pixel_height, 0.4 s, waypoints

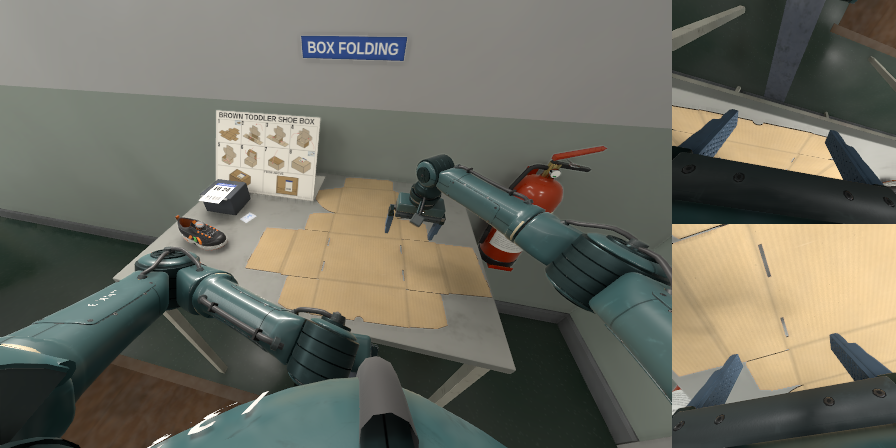R 207 454 484, -4 99 13, -98 -6 18, 110. L -1 455 180, 6 91 41, -99 0 14, 110. Base. Head 9 41. Camera 531, 0 66 75, 100 0 0

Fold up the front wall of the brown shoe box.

R400225090504496493500 L335343076
